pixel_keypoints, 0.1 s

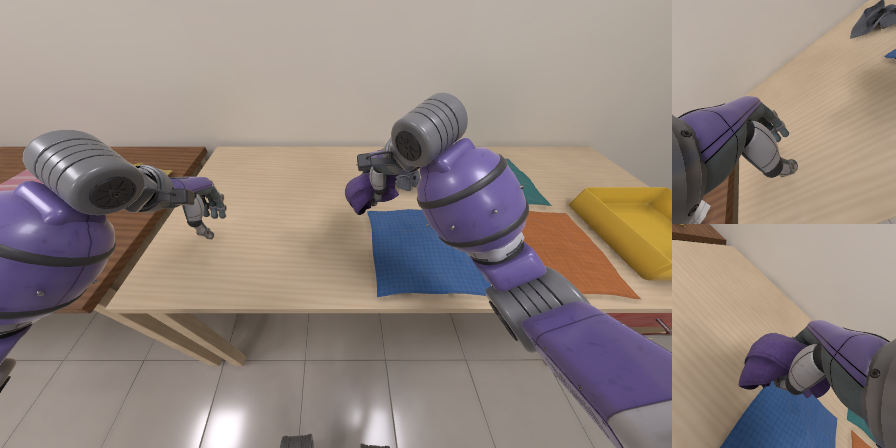R 81 -61 497, 0 67 74, -21 -72 66, 15, tips 15 34 123, 21 64 125, 4 64 124, -12 61 122. L -249 -3 457, 1 67 75, 0 75 -67, 40, tips 15 -19 124, 21 -74 126, 4 -74 126, -13 -75 122. Base. Head 0 48. Camera 1290, 0 -67 -74

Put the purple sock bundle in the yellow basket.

R543383500537463510534454490t500506498i500495499m500500501r500500500 L348424500372515495384479504t500500500i500500500m500500500r500500500 B500496500
